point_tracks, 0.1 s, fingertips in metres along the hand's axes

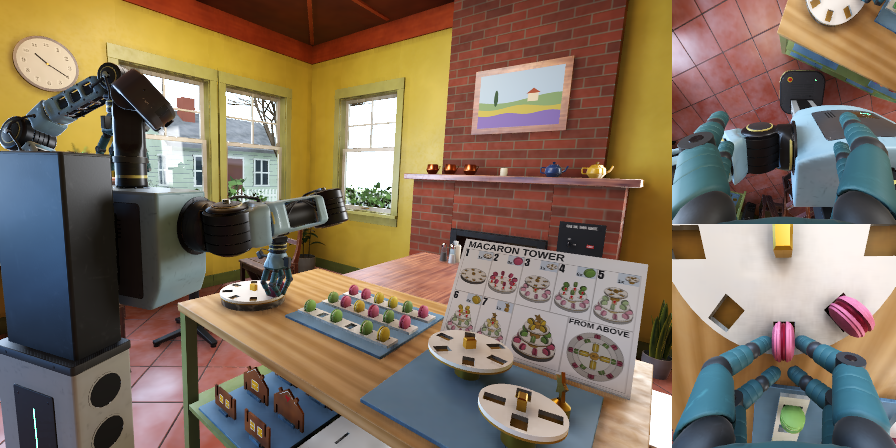R -198 224 1180, -4 99 13, 54 -8 84, 22, tips 19 -20 131, 19 19 131, -19 12 129, -19 -11 129. L -566 -154 937, -3 99 14, 94 7 -34, 112, tips 19 66 131, 19 -66 131, -19 -66 131, -19 66 131. Base. Camera 451, 3 -99 -14
0: (276.6, 254.9, 1.165)
1: (271.4, 291.6, 1.162)
2: (280.0, 288.6, 1.198)
3 thumb: (0.019, -0.020, 0.131)
4 index: (0.019, 0.019, 0.131)
5 middle: (-0.019, 0.012, 0.129)
6 ring: (-0.019, -0.011, 0.129)
10: (119.2, 118.5, 0.920)
11: (140.4, 165.6, 0.914)
12: (104.1, 164.7, 0.959)
13 thumb: (0.019, 0.066, 0.131)
14 index: (0.019, -0.066, 0.131)
15 middle: (-0.019, -0.066, 0.131)
16 ring: (-0.019, 0.066, 0.131)
base: (0.000, 0.000, 0.000)

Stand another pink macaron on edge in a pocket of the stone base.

0: (276.8, 249.4, 1.162)
1: (270.5, 286.5, 1.155)
2: (281.3, 282.9, 1.199)
3 thumb: (0.019, -0.024, 0.130)
4 index: (0.019, 0.023, 0.130)
5 middle: (-0.019, 0.021, 0.130)
6 ring: (-0.019, -0.021, 0.130)
10: (119.3, 118.5, 0.920)
11: (140.5, 165.6, 0.914)
12: (104.1, 164.7, 0.959)
